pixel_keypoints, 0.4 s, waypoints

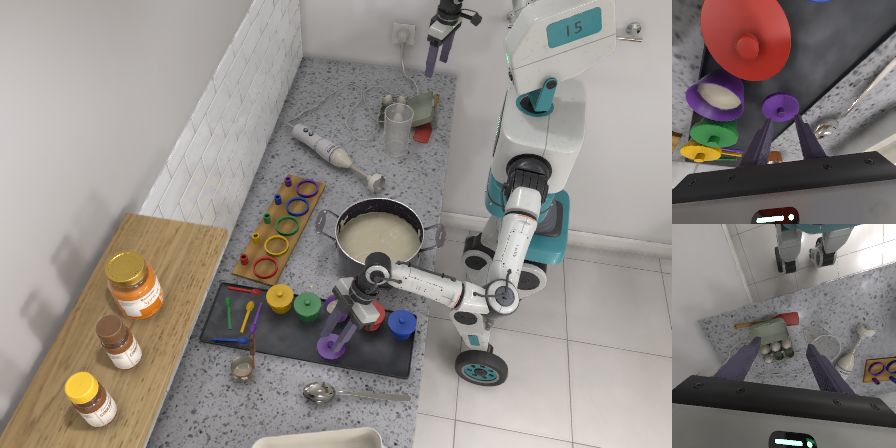R 317 -500 1863, -6 60 80, -58 63 -52, 85. L -12 298 1514, -43 75 50, 50 66 -56, 40. Base. Camera 2320, -1 -63 -77

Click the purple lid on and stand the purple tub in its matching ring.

R606214500607251500590275500 L514630511 B500500500
